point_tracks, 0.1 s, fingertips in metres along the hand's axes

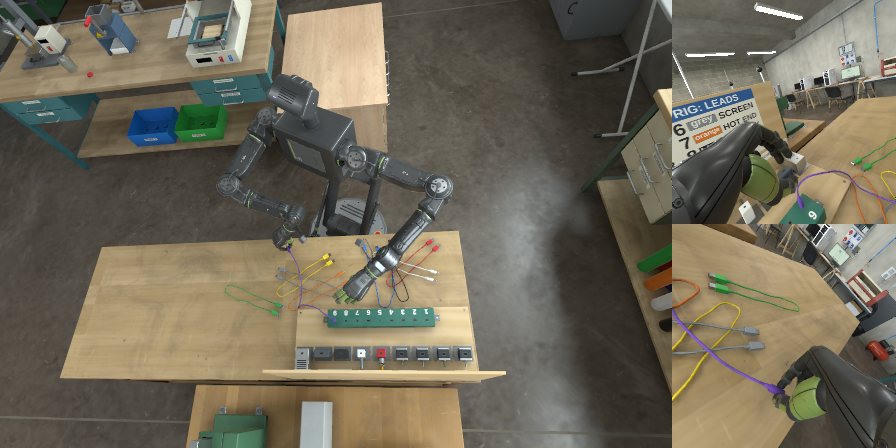R -218 106 1617, 16 43 89, -89 45 -6, 0, tips 15 37 124, 16 57 126, 7 44 65, -9 41 58, -21 40 52. L 15 251 1296, -49 50 72, 52 -49 69, 24, tips 15 -27 124, 23 -67 125, 6 -66 125, -10 -40 66, -21 -39 60. Base. Camera 1492, -15 -43 -89
0: (278.5, 236.0, 1.510)
1: (288.4, 245.7, 1.617)
2: (284.4, 247.7, 1.616)
3 thumb: (0.015, 0.037, 0.124)
4 index: (0.016, 0.057, 0.126)
5 middle: (0.007, 0.044, 0.065)
6 ring: (-0.009, 0.041, 0.058)
7 little: (-0.021, 0.040, 0.052)
10: (356.9, 280.0, 1.210)
11: (342.3, 288.9, 1.311)
12: (336.0, 296.7, 1.280)
13 thumb: (0.015, -0.027, 0.124)
14 index: (0.023, -0.067, 0.125)
15 middle: (0.006, -0.066, 0.125)
16 ring: (-0.010, -0.040, 0.066)
17 little: (-0.021, -0.039, 0.060)
base: (0.000, 0.000, 0.000)

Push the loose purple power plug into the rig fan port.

0: (278.3, 235.5, 1.505)
1: (288.2, 245.2, 1.612)
2: (284.2, 247.2, 1.611)
3 thumb: (0.017, 0.051, 0.120)
4 index: (0.019, 0.042, 0.120)
5 middle: (0.007, 0.045, 0.063)
6 ring: (-0.010, 0.042, 0.057)
7 little: (-0.021, 0.041, 0.052)
10: (356.9, 280.1, 1.210)
11: (342.4, 289.0, 1.311)
12: (336.0, 296.7, 1.281)
14 index: (0.023, -0.067, 0.126)
16 ring: (-0.010, -0.040, 0.067)
17 little: (-0.021, -0.039, 0.059)
